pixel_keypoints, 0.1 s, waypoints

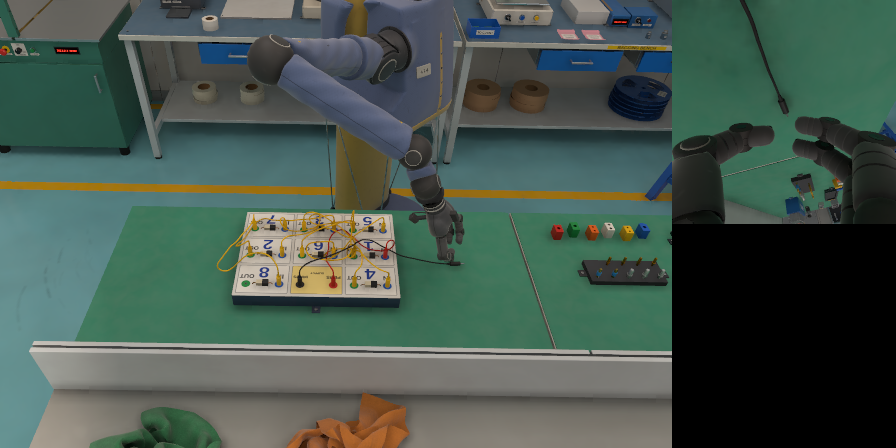R 339 69 1563, 41 65 64, 31 -76 57, 22, tips 0 -23 158, 15 22 159, -15 21 160. Base. Camera 1194, 2 -73 -68

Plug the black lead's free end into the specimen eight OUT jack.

R608502514618552512622532515t500500500i500500500m500500500 B500500500
